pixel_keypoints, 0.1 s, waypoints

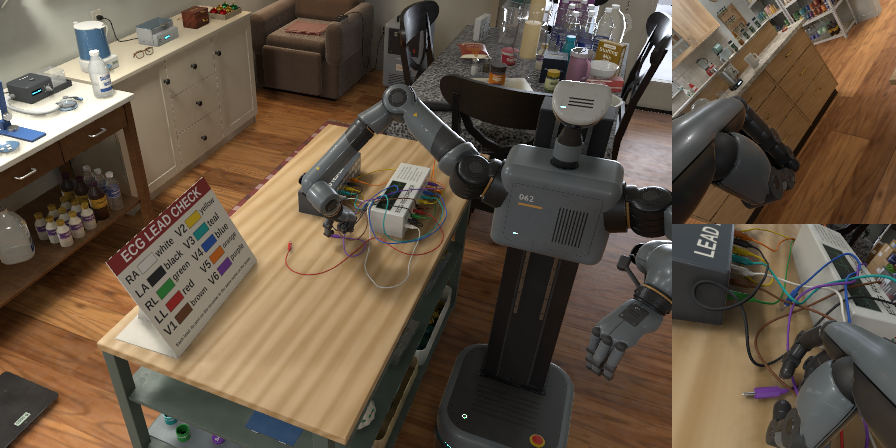R 1 27 1893, -18 74 65, 76 -32 57, 11, tips 17 27 108, 26 66 109, 6 44 75, -13 40 67. L 476 254 1098, -16 87 47, 81 -16 57, 0, tips 15 -42 121, 24 -52 125, 6 -51 125, -13 -51 121. Base. Camera 1129, 0 -82 -57

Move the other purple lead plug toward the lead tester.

R506468500496513501502509499t500500500i500500500m500500500r500501499 L783629499t500500500i500501500m500501499r500500500 B500500500
